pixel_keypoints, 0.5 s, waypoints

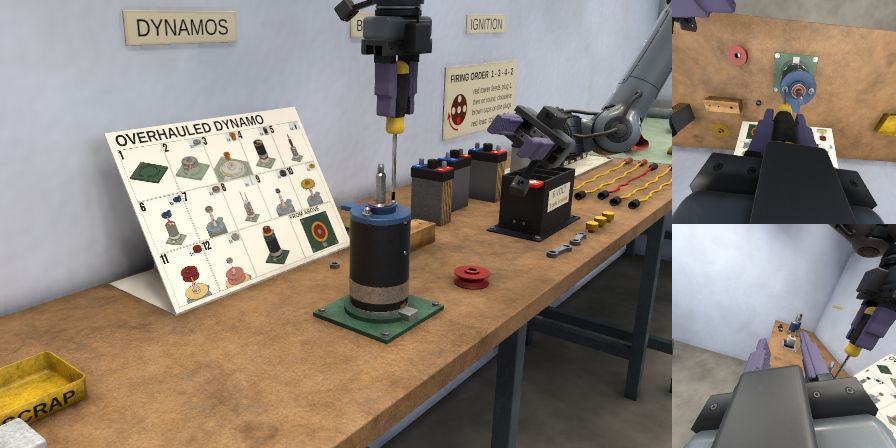R 245 -122 890, -60 9 -79, -64 -65 41, 44. L 85 -168 918, 0 95 31, -72 22 -66, 30. Base. Camera 427, -1 -95 -30

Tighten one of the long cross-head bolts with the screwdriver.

R704369500692388500657347500 L562186498559318505556316490 B500500500
